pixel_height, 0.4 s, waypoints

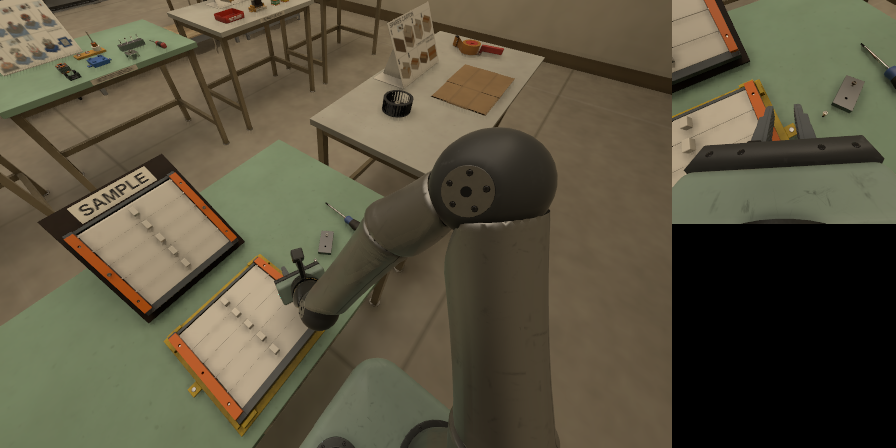R -117 632 318, -39 61 69, 88 1 48, 28. Base. Camera 711, 0 81 59, 100 0 0

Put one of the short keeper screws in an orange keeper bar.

R327229066497521498500 B500500500
